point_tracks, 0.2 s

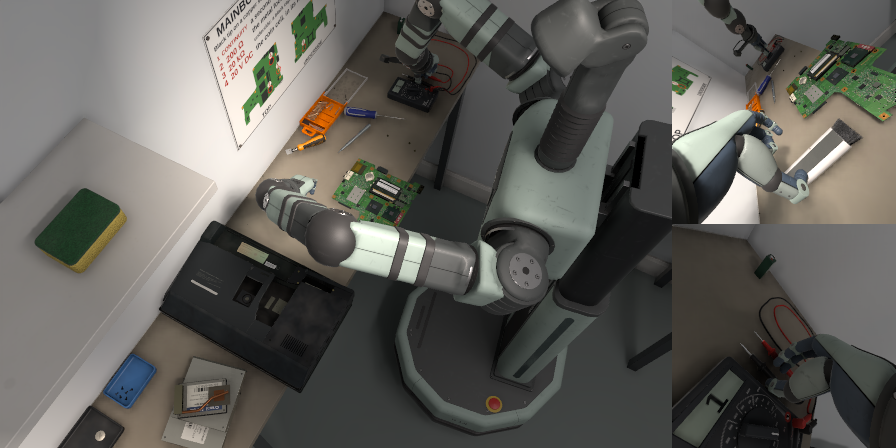R 241 -410 1593, 4 49 87, 51 -76 40, 18, tips 13 25 104, 20 55 105, 5 56 105, -8 34 56. L -71 -46 1338, 4 49 87, -39 81 -44, 39, tips 12 -4 96, 13 -75 97, 5 -37 62, -9 -34 55. Base. Camera 1971, -4 -49 -87
0: (424.5, 44.6, 1.488)
1: (417.5, 81.6, 1.585)
2: (423.6, 72.7, 1.600)
3: (0.013, 0.025, 0.104)
4: (0.020, 0.055, 0.105)
5: (0.005, 0.056, 0.105)
6: (-0.008, 0.034, 0.056)
10: (300.1, 175.0, 1.233)
11: (299.8, 213.6, 1.325)
12: (310.1, 193.9, 1.351)
13: (0.012, -0.004, 0.096)
14: (0.013, -0.075, 0.097)
15: (0.005, -0.037, 0.062)
16: (-0.009, -0.034, 0.055)
base: (0.000, 0.000, 0.000)

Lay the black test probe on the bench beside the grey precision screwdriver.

0: (423.9, 48.9, 1.499)
1: (416.8, 85.6, 1.596)
2: (423.1, 76.5, 1.611)
3: (0.013, 0.023, 0.105)
4: (0.020, 0.056, 0.105)
5: (0.005, 0.055, 0.105)
6: (-0.008, 0.034, 0.055)
10: (300.4, 174.9, 1.233)
11: (300.0, 213.5, 1.325)
12: (310.2, 193.8, 1.350)
13: (0.013, -0.005, 0.096)
16: (-0.009, -0.034, 0.054)
